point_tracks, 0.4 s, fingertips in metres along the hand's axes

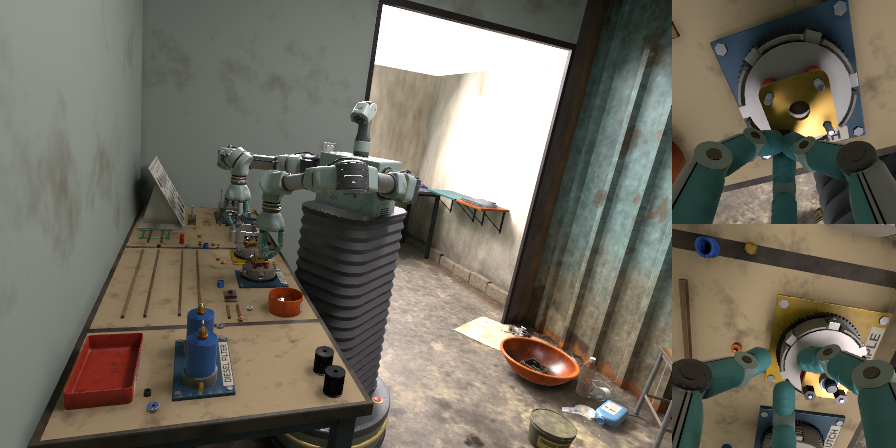R -381 -6 1560, -12 96 24, 99 12 1, 23, tips 0 -20 147, 17 10 147, -17 10 147. L -228 102 1357, -12 96 24, -52 -27 81, 0, tips 0 6 145, 7 -4 145, -7 -4 145. Base. Camera 550, 13 -96 -24
0: (237.1, 190.5, 1.531)
1: (229.4, 220.7, 1.559)
2: (240.7, 222.1, 1.560)
3 thumb: (0.000, -0.020, 0.147)
4 index: (0.017, 0.010, 0.147)
5 middle: (-0.017, 0.010, 0.147)
10: (269.4, 218.8, 1.328)
11: (265.1, 252.6, 1.365)
12: (267.4, 254.6, 1.349)
13 thumb: (0.000, 0.006, 0.145)
14 index: (0.007, -0.004, 0.145)
15 middle: (-0.007, -0.004, 0.145)
base: (0.000, 0.000, 0.000)

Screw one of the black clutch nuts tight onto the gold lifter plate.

0: (237.0, 190.6, 1.531)
1: (229.3, 220.8, 1.559)
2: (240.6, 222.2, 1.560)
10: (269.0, 219.8, 1.328)
11: (269.1, 253.6, 1.372)
12: (262.3, 255.7, 1.343)
13 thumb: (0.000, -0.010, 0.135)
14 index: (-0.016, 0.009, 0.127)
15 middle: (0.015, 0.009, 0.128)
